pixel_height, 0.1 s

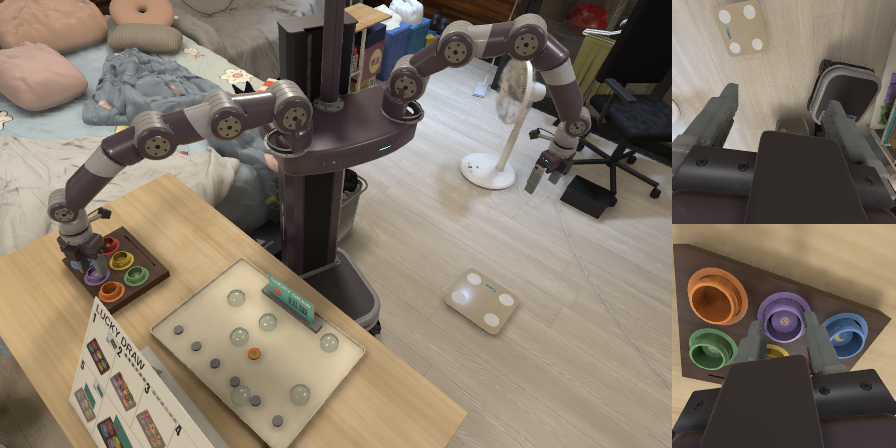R -590 964 705, -1 100 -7, -97 0 22, 43. L 685 830 990, 0 100 0, -88 0 -48, 94. Base. Camera 1023, 5 73 69, 100 -7 0

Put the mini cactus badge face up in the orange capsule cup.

R093267061 L541183194
